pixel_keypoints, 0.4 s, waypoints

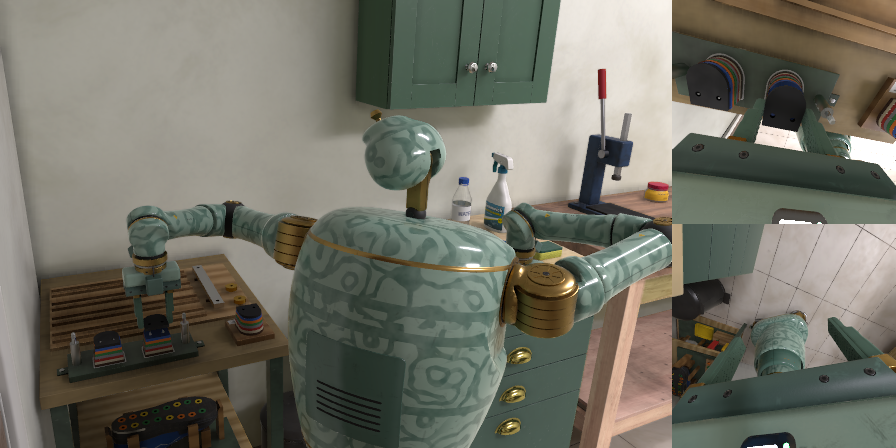R 413 195 1382, -2 94 33, 87 18 -46, 110. L -389 205 1264, -3 95 32, 91 -11 41, 49. Base. Camera 1564, 2 -94 -33

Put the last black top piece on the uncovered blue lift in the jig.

R679552500646612499701632500 L315569500334641499305649501 B500500500
